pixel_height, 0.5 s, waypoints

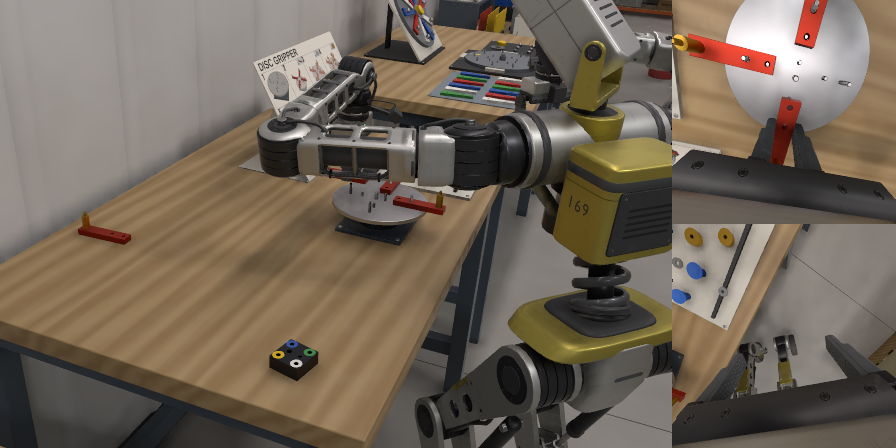R 482 500 1487, 0 100 0, 92 0 38, 110. L 55 558 1335, 0 100 0, -38 0 -93, 24. Base. Camera 662, 2 45 89, 100 -5 0

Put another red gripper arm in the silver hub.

R538130162 L348175098500500500476 B500500500
